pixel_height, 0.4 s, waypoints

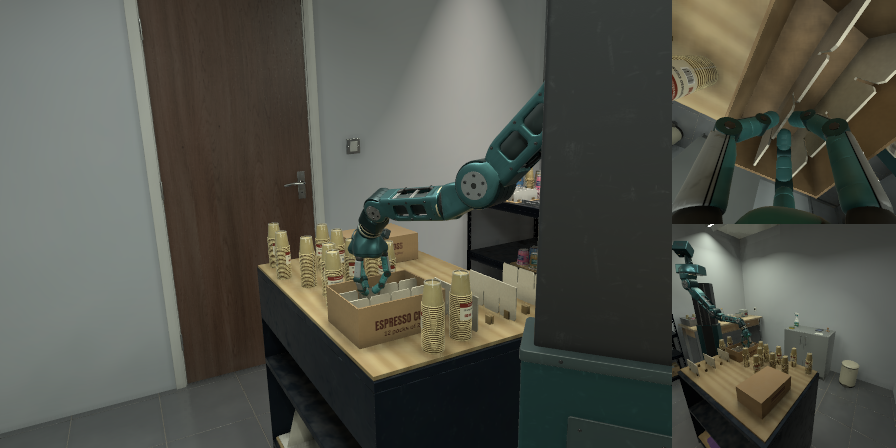R 62 427 1153, -1 100 6, 42 6 -91, 14, tips 0 -16 152, 13 7 152, -13 8 152. Base. Camera 534, -1 22 98, 100 5 0

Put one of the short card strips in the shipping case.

R368285111t500501500i500500500m501500500 B500500500
